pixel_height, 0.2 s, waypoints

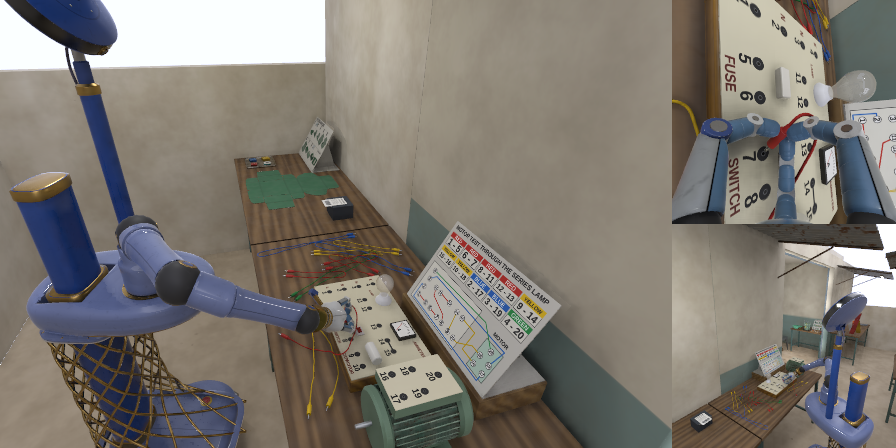R 39 830 914, 45 57 69, 88 -41 -24, 8, tips 0 -14 133, 8 7 131, -7 8 131. Base. Camera 909, 0 48 88, 100 -1 0

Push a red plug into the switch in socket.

R346316074499500501492t500507496i497496497m502495497
